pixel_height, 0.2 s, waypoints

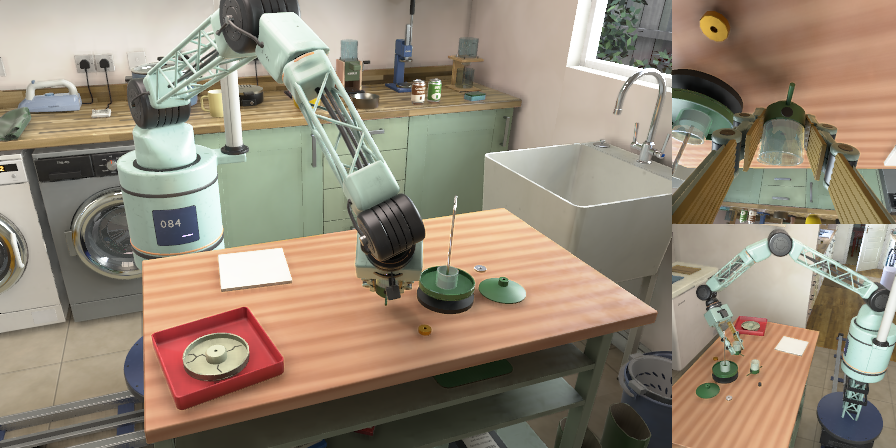R 114 629 997, 7 74 67, -99 0 11, 49. Camera 703, 0 44 90, 100 0 0

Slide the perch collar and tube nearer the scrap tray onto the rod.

R389258132501499500491
